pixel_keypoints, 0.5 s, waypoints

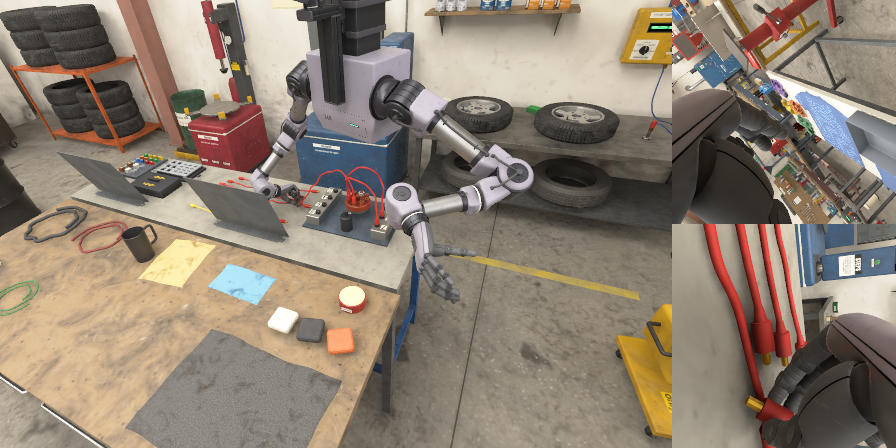R -189 -108 1779, 73 59 35, 15 -64 75, 11, tips 15 33 124, 22 59 125, 5 60 125, -11 40 61, -27 38 55. L 274 109 761, 86 39 -32, 50 -76 41, 96, tips 15 12 123, 26 -105 124, 5 -106 125, -16 -106 122, -40 -102 103. Base. Camera 1019, -8 -79 -61

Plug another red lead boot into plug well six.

R442439491461462495462459488t504529487i499483493m500485493r500502496l500501496 L573539500
